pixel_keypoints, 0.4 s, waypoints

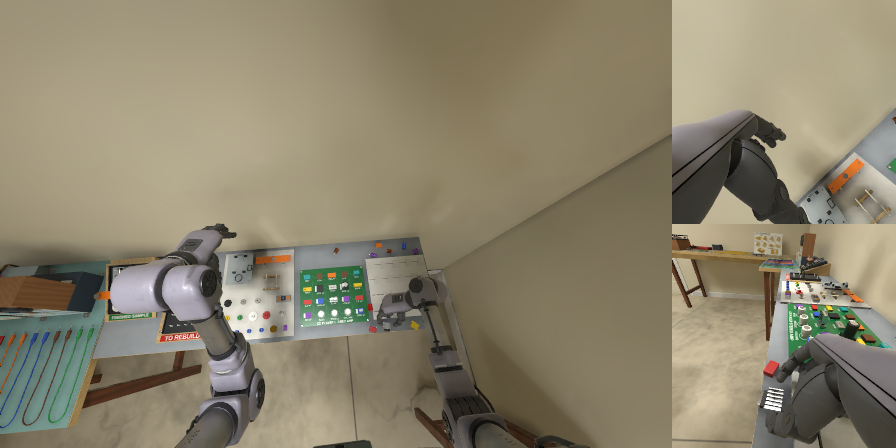R 192 364 826, -5 82 57, -98 -15 14, 23, tips 15 20 124, 23 73 126, 5 44 74, -11 40 66, -27 38 59. L -290 81 579, -7 38 92, -5 92 -38, 96, tips 15 12 123, 26 -105 124, 5 -106 125, -16 -106 122, -40 -102 103. Base. Head -6 64. Camera 930, 0 -43 -90

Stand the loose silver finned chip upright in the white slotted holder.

R556616518557648515543643517t500499500i500499500m500500500r500499499l500500499 L365524500t500500500l500500500 B500500500
